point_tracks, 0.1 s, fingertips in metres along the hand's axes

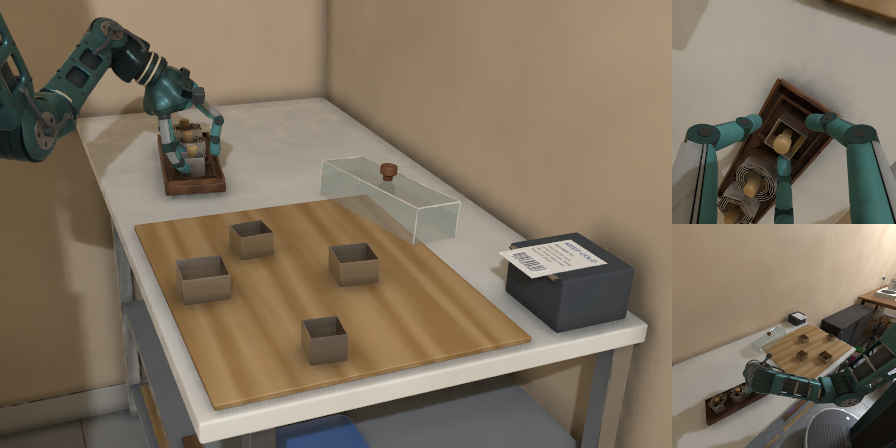R -253 -122 1461, 26 85 45, -93 34 -10, 59, tips 0 -38 153, 33 19 153, -33 19 153. Camera 541, 2 -91 -40
0: (167.9, 91.2, 1.407)
1: (213.2, 146.6, 1.465)
2: (170.4, 161.5, 1.457)
3 thumb: (0.000, -0.038, 0.153)
4 index: (0.033, 0.019, 0.153)
5 middle: (-0.033, 0.019, 0.153)

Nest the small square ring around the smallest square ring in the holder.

0: (167.4, 83.2, 1.401)
1: (214.1, 138.7, 1.460)
2: (168.8, 154.5, 1.451)
3 thumb: (0.000, -0.040, 0.153)
4 index: (0.035, 0.020, 0.153)
5 middle: (-0.036, 0.020, 0.153)
